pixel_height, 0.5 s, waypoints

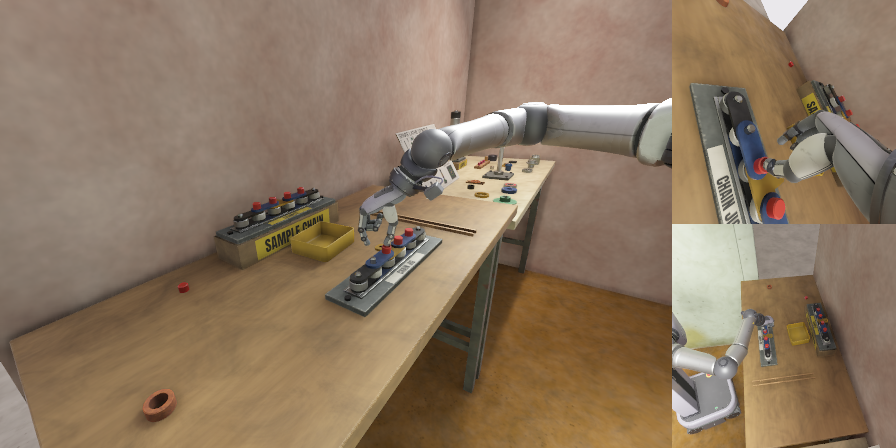R 67 265 554, 0 100 0, -99 0 16, 15, tips 12 20 104, 12 59 106, 5 36 62, -8 34 55. Base. Camera 340, -2 38 93, 100 6 0

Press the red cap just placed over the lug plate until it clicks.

R376248056500500500499t501501500i500500500m500500500r500500500
